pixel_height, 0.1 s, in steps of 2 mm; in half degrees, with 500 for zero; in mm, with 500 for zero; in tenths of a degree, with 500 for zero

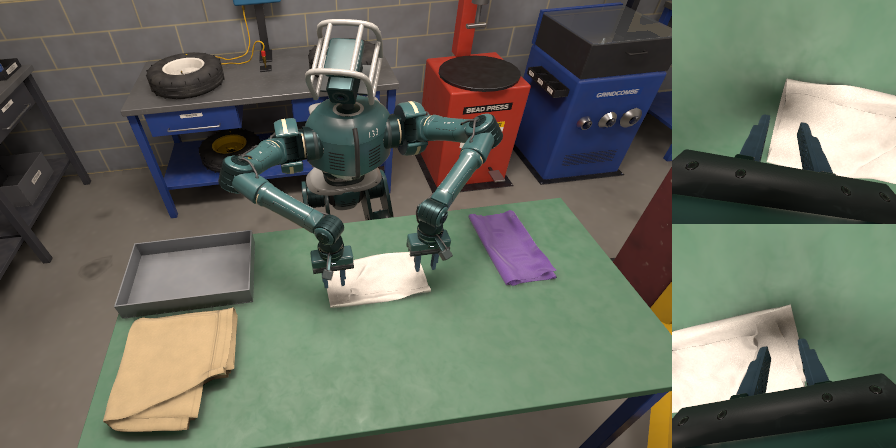R -49 937 751, 1 100 0, -99 1 -13, 36. L 217 938 802, 1 100 0, -99 1 -12, 37. Base. Camera 1823, -3 69 73, 100 5 0

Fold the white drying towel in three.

R336277447500500500502 L420263446500500500502 B500500500
